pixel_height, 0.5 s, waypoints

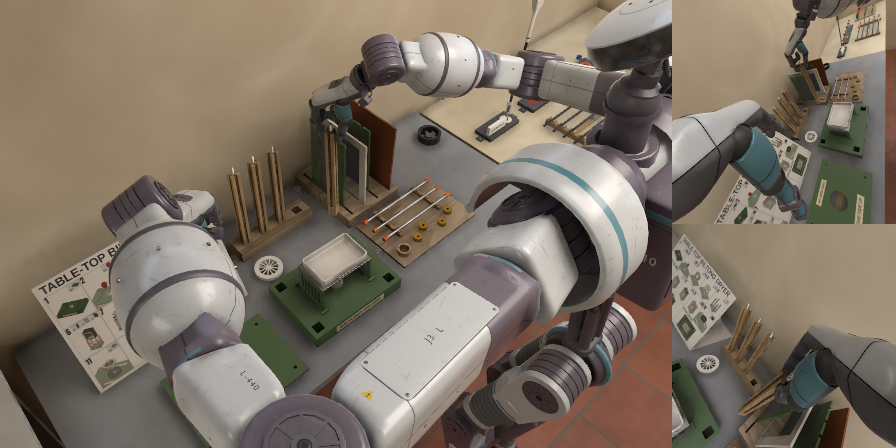R -15 916 1097, 1 100 0, -92 0 40, 6, tips 21 40 153, 23 77 155, 9 56 79. L -240 814 654, 0 100 0, -6 0 -100, 119, tips 22 14 152, 30 -130 154, 6 -130 154. Base. Camera 1241, 0 75 66, 100 0 0

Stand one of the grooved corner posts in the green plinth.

R374156339499431499494t504520494i503480493m500499501 L203248428500500500500 B500500500
